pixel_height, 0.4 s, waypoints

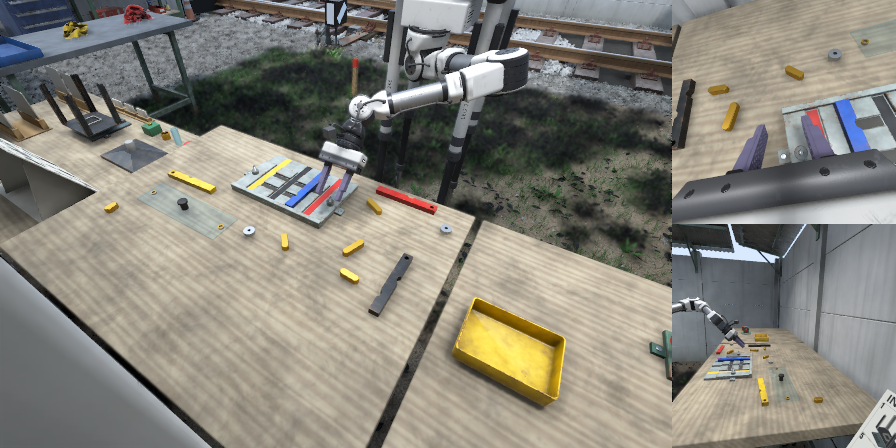R -17 531 665, -37 72 -59, -84 0 54, 48. Base. Camera 615, 0 70 72, 100 0 0

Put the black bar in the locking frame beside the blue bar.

R365225082498500501500
